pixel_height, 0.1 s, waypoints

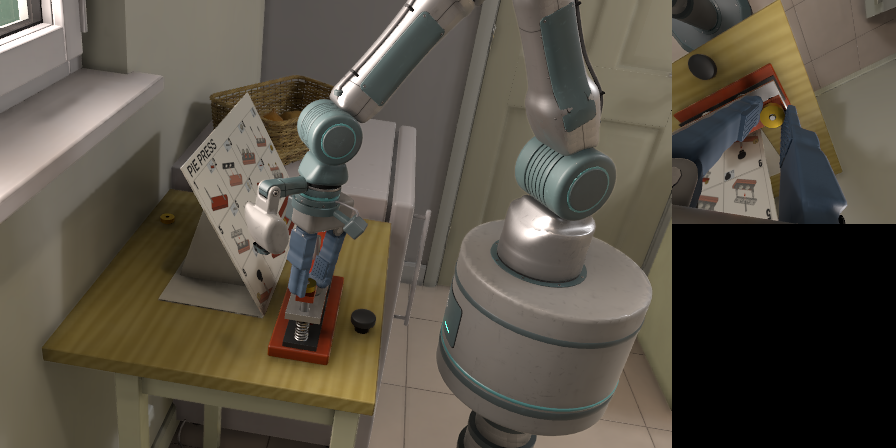R 9 568 844, -7 100 -6, -75 -10 -65, 28. Base. Camera 710, 5 47 88, 99 -11 0

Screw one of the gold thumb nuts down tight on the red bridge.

R297282142499552501491 B500500500
